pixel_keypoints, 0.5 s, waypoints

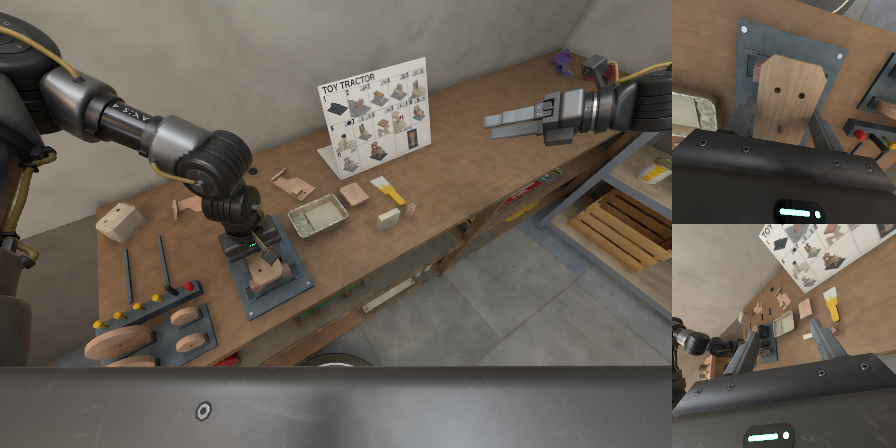R 316 -190 487, -75 -6 66, 66 -1 75, 70. L -178 85 592, -1 57 82, -86 41 -29, 68. Base. Head 0 55. Camera 1412, 0 -57 -82

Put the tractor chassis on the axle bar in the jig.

R742334500 L413515521412564521442544515 B500500500
